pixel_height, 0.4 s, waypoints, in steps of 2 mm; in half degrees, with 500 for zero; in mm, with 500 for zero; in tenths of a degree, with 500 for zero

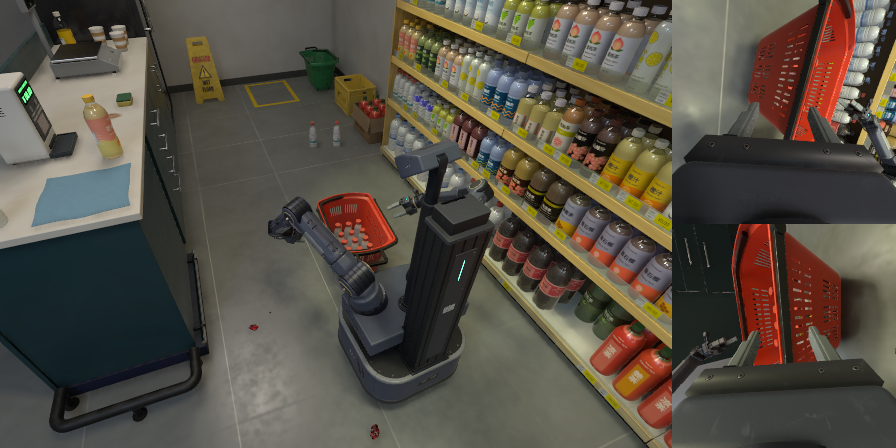R 313 1287 1572, -83 54 9, 55 82 15, 70. L -146 1273 1375, 57 65 50, 57 -76 33, 70. Base. Camera 1664, 0 66 75, 100 0 0

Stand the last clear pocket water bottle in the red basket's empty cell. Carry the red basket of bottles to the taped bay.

L316225189515514494501 B500500500
